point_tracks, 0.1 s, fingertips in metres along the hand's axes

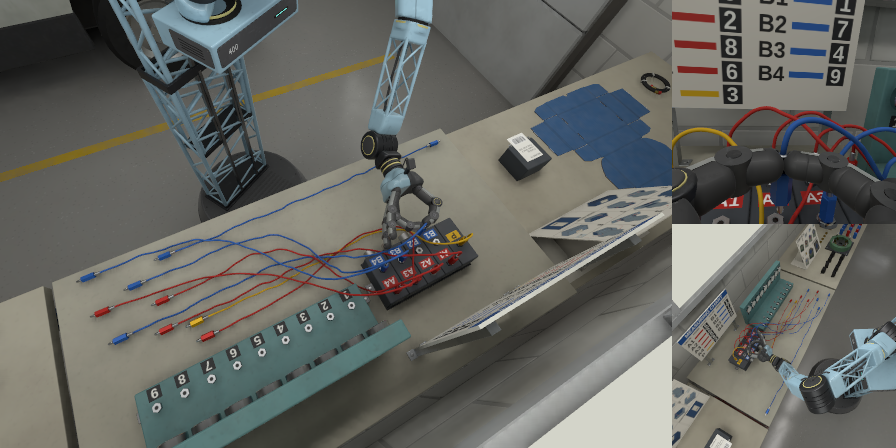R 226 6 835, 36 84 -40, -93 30 -22, 0, tips 0 -13 158, 30 100 174, 0 10 160, -30 100 174. Base. Camera 907, 6 -44 -89
0: (402.1, 188.1, 0.883)
1: (426.2, 224.3, 0.838)
2: (419.4, 226.6, 0.833)
3 thumb: (0.000, -0.013, 0.158)
4 index: (0.030, 0.100, 0.174)
5 middle: (0.000, 0.010, 0.160)
6 ring: (-0.030, 0.100, 0.174)
base: (0.000, 0.000, 0.000)

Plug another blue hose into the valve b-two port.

0: (405.1, 198.3, 0.888)
1: (429.5, 234.8, 0.843)
2: (422.8, 237.2, 0.839)
3 thumb: (0.000, 0.007, 0.144)
4 index: (0.030, 0.098, 0.174)
5 middle: (0.000, -0.022, 0.136)
6 ring: (-0.030, 0.099, 0.175)
